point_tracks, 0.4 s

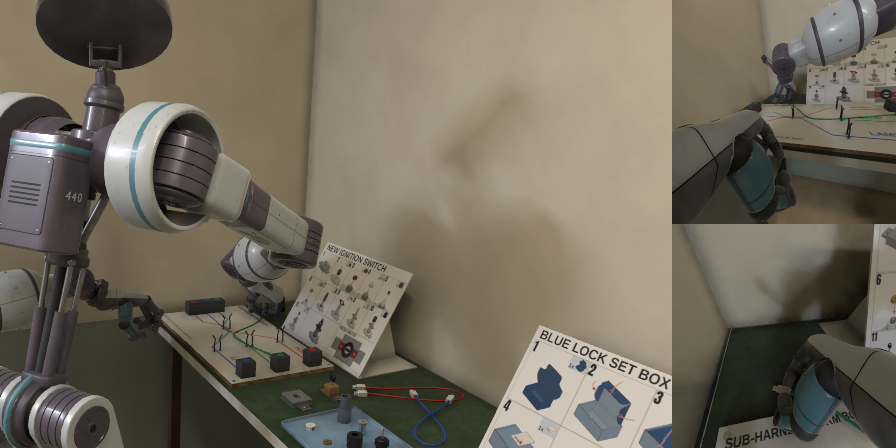R -233 292 2207, -24 77 59, 97 20 14, 2, tips 24 41 134, 27 74 136, 8 54 93. L -509 306 1872, 45 89 7, -47 30 -83, 10, tips 24 -37 134, 26 -79 135, 8 -54 93. Base. Camera 1481, 6 -98 -17
0: (269.8, 286.8, 2.137)
1: (259.4, 312.7, 2.206)
2: (266.3, 314.0, 2.209)
3: (0.024, 0.041, 0.134)
4: (0.027, 0.074, 0.136)
5: (0.008, 0.054, 0.093)
10: (128.7, 296.1, 1.864)
11: (145.5, 337.2, 1.860)
12: (153.0, 332.4, 1.884)
13: (0.024, -0.037, 0.134)
14: (0.026, -0.079, 0.135)
15: (0.008, -0.054, 0.093)
base: (0.000, 0.000, 0.000)

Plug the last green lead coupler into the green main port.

0: (269.8, 287.1, 2.137)
1: (259.8, 313.1, 2.206)
2: (265.9, 314.2, 2.209)
3: (0.025, 0.044, 0.131)
4: (0.027, 0.068, 0.133)
5: (0.008, 0.054, 0.090)
10: (128.7, 296.2, 1.864)
11: (145.5, 337.3, 1.860)
12: (153.0, 332.5, 1.884)
13: (0.024, -0.038, 0.133)
14: (0.026, -0.080, 0.135)
